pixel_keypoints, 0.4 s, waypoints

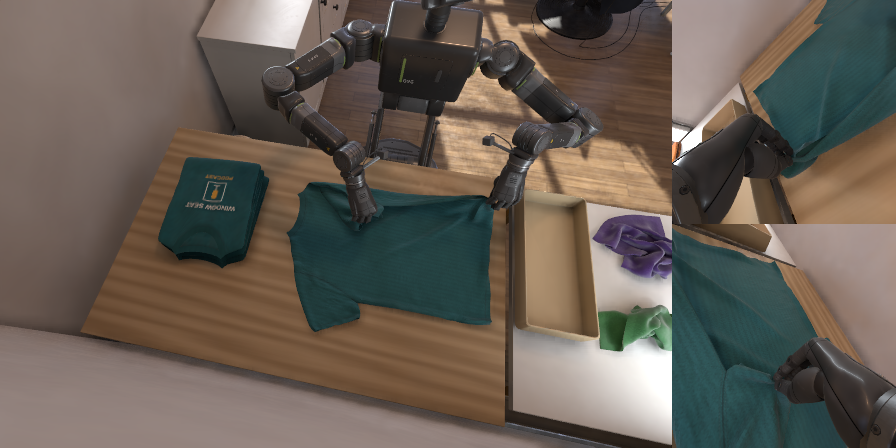R 94 -31 1105, 0 38 92, 42 84 -35, 0, tips 15 41 124, 22 51 126, 5 48 126, -13 47 122, -28 49 109. L 484 -76 1074, 4 31 95, 29 -91 29, 0, tips 14 -43 124, 21 -55 127, 4 -54 126, -13 -47 121, -28 -49 109. Base. Camera 1070, -1 -40 -92

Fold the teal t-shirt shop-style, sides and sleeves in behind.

R528466496524485498526493498t505536480i496478489m500488493r500501500l500501500 L668454487653469491651482489t506464480i498523489m501511494r500500500
